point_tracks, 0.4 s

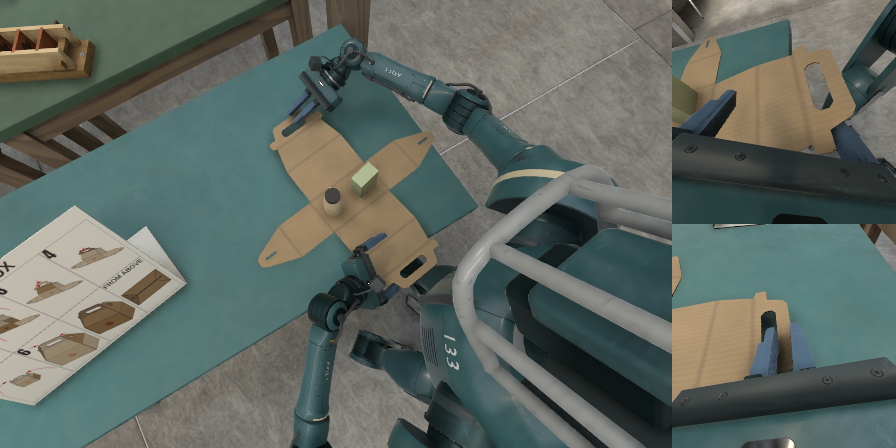R -107 -286 900, -73 59 34, -61 -79 6, 16. L 125 84 794, 68 -41 61, 38 90 19, 110. Base. Camera 833, -4 -26 -96
0: (327.1, 80.6, 0.859)
1: (298.4, 119.5, 0.899)
2: (290.0, 108.8, 0.901)
10: (355.5, 286.6, 0.721)
11: (398.3, 283.8, 0.806)
12: (378.7, 234.3, 0.782)
base: (0.000, 0.000, 0.000)

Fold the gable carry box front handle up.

0: (335.0, 77.3, 0.808)
1: (298.5, 111.6, 0.849)
2: (293.6, 104.6, 0.845)
10: (350.4, 279.4, 0.677)
11: (396.2, 276.9, 0.762)
12: (375.2, 224.4, 0.737)
